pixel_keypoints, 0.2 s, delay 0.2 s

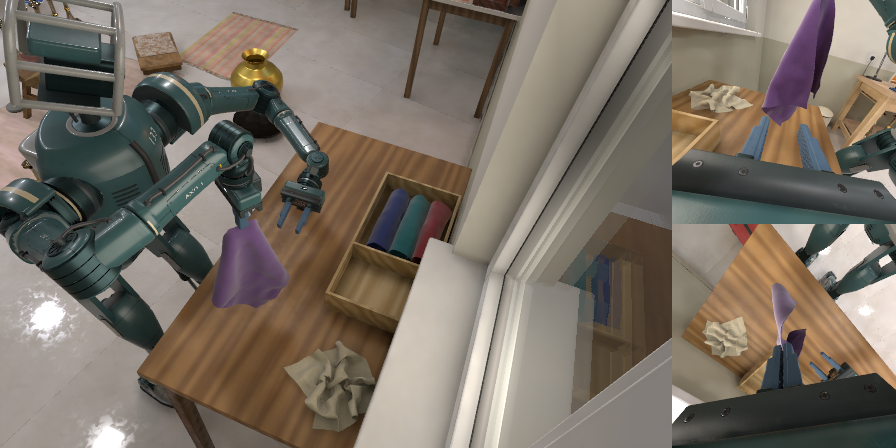R -194 -6 966, -7 65 76, -57 -65 50, 2. L -121 4 1222, -34 82 -47, -94 -29 17, 40. Base. Camera 1102, 6 -65 -76

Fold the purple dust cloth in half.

R398430502406500499402485504 L465451489439503489460512490 B500500500
